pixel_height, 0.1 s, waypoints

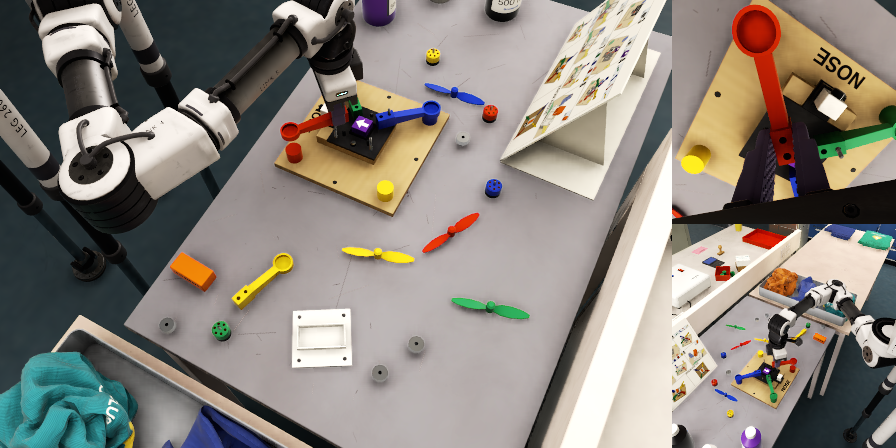R -55 797 653, 0 100 0, -28 0 96, 16. Base. Camera 896, -6 87 49, 100 7 0

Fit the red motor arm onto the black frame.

R335112098500500500484 B500500500
